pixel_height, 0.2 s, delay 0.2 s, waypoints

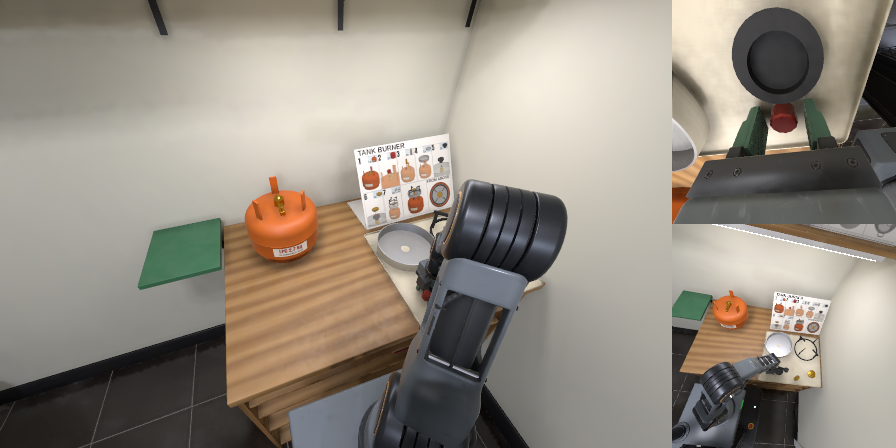R 269 630 412, -1 100 0, 35 1 -94, 46. Base. Camera 653, 0 66 75, 100 0 0

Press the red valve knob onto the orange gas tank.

R427292023500499500471 B500500500
